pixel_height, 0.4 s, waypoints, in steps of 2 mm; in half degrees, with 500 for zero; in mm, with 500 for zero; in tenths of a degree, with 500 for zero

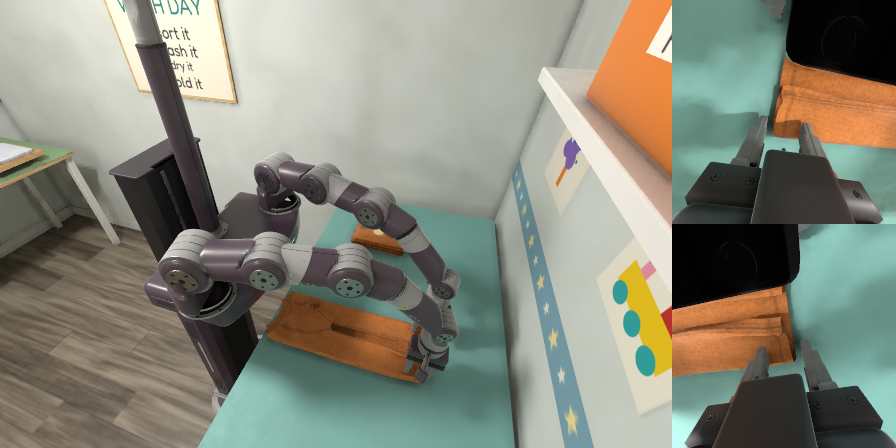R 227 851 417, -8 100 2, 95 8 -31, 47. L 268 853 541, -8 100 3, -95 -9 31, 47. Base. Camera 1662, 0 63 78, 100 0 0

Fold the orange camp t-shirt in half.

R417371398500500501500 L422331399500500501500 B500500500
